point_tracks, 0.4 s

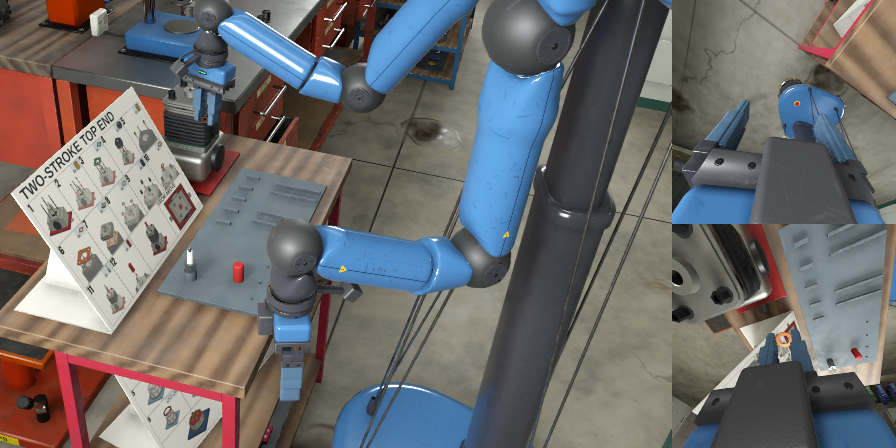R -269 -226 1589, -16 80 58, 90 36 -25, 21. L -72 211 1134, -8 81 58, -13 -59 80, 94. Base. Camera 1775, 8 -81 -58
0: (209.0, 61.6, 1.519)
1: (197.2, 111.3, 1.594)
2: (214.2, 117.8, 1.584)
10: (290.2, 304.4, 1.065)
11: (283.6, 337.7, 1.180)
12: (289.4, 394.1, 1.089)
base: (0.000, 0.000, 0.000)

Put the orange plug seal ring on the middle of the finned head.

0: (197.3, 30.5, 1.564)
1: (192.0, 81.5, 1.639)
2: (199.0, 84.9, 1.632)
10: (290.2, 304.2, 1.065)
11: (283.6, 337.5, 1.180)
12: (289.5, 393.9, 1.089)
